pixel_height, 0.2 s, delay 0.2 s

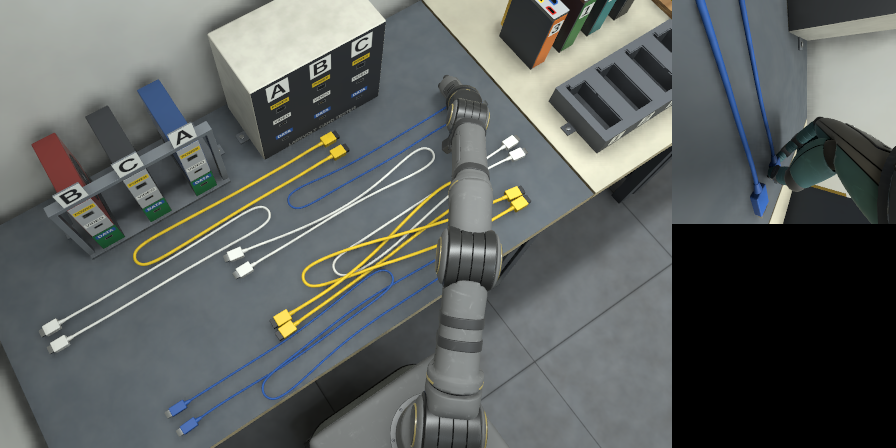R 263 1116 753, 53 76 37, -56 -1 83, 3, tips 12 28 104, 13 50 106, 5 37 57. Base. Camera 1127, 0 92 38, 100 0 0

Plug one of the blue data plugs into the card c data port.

R462086047499495500497t503518493i503480492m500500496 B500500500
